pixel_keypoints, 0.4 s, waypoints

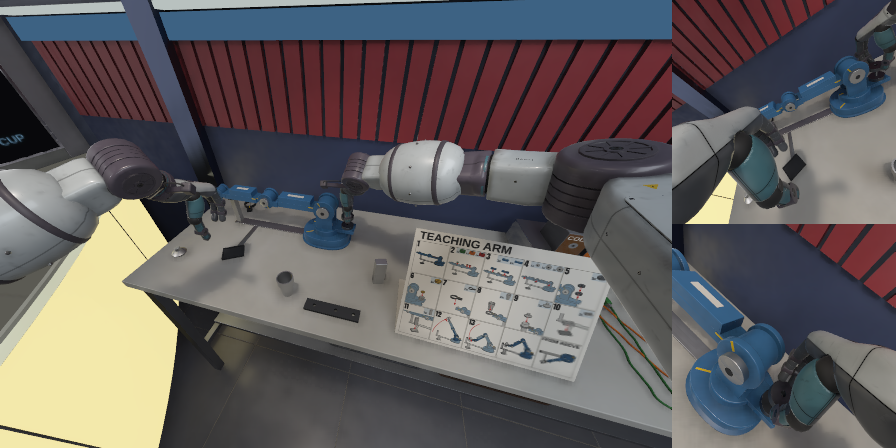R 42 -42 846, 0 78 63, 0 -63 78, 40, tips 21 22 153, 30 82 154, 6 82 154. L -349 1 633, 1 78 63, -5 63 -77, 59, tips 22 -18 153, 30 -97 155, 6 -97 155. Base. Head 3 39. Camera 1483, 0 -78 -63

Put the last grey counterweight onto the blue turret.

R511443502510489511510478497t501514498i500491498m500496499 L360444500371511505382488495t500501500i500500500m500501500 B500500500
